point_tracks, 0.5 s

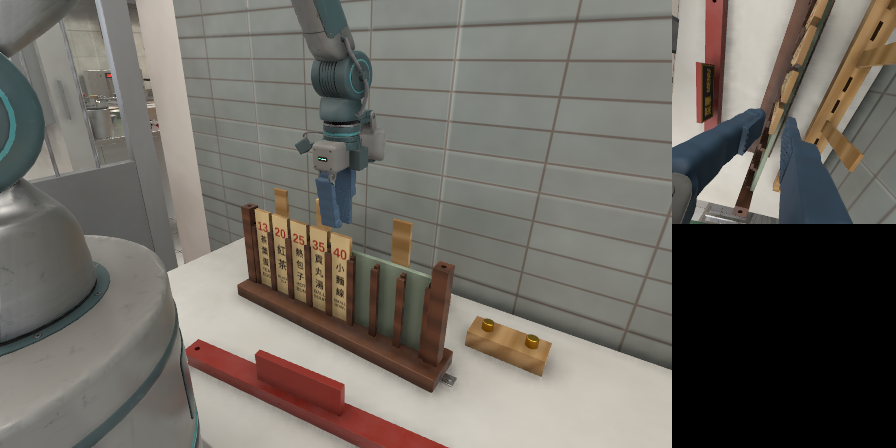R 11 -13 728, 1 91 42, 53 -36 77, 25. Base. Camera 534, 0 -92 -40
0: (340.8, 152.9, 0.678)
1: (334.6, 220.1, 0.711)
2: (347.1, 211.9, 0.745)
base: (0.000, 0.000, 0.000)

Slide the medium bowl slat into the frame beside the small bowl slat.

0: (319.9, 137.0, 0.746)
1: (322.5, 199.6, 0.775)
2: (319.7, 192.1, 0.815)
